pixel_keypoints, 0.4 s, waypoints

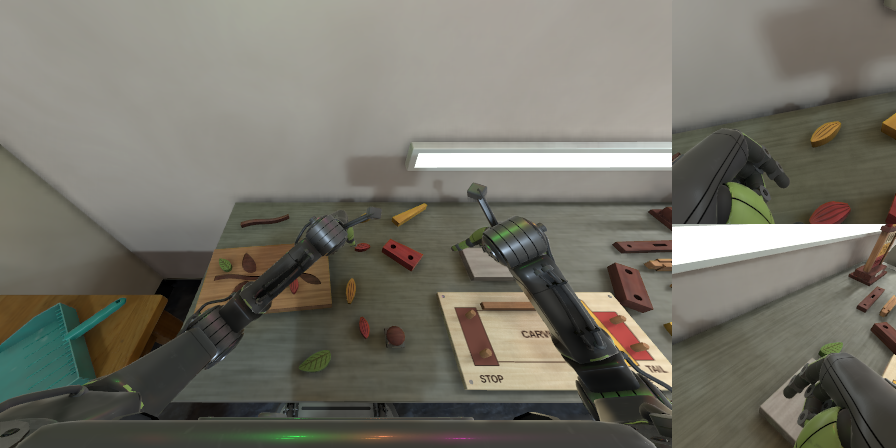R 340 46 567, -16 32 93, 92 -29 25, 47, tips 15 4 125, 15 89 126, 6 44 74, -10 40 66, -22 39 60. L 44 36 650, 38 50 77, 25 75 -61, 21, tips 15 -22 124, 15 -72 126, 7 -43 74, -10 -40 66, -22 -39 60. Base. Head 0 49. Camera 1329, 0 -66 -75

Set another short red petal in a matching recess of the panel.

R674505499623531501641521498t500500500i500500500m500500500r500500500l500499500 L511500576527536567523521564t500500500i500500500m500500500r500500499l500500499 B500500500 E500500
